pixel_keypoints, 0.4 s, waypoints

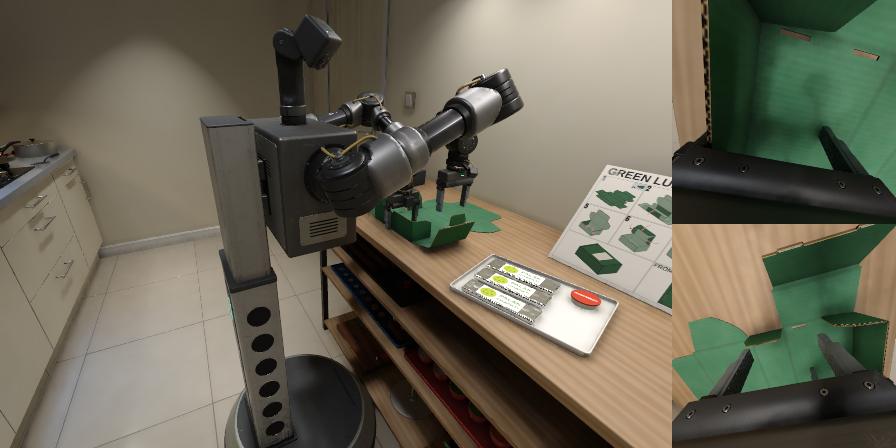R 382 -62 1051, 1 91 41, -91 18 -36, 90. L 239 -5 1163, 3 90 43, 91 -20 36, 103. Base. Camera 499, -1 -91 -42

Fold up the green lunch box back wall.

R626440537633486535608494536 L567454505578495506549505501 B500500500
